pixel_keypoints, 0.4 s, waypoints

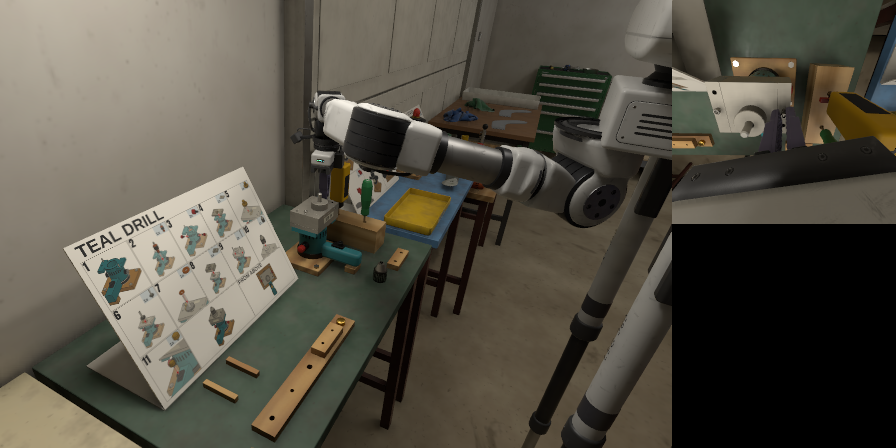R -31 -81 1046, -6 88 47, 22 -45 87, 8. Base. Camera 593, 5 -88 -47

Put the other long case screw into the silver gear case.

R489391504486459507488454501 B500500500
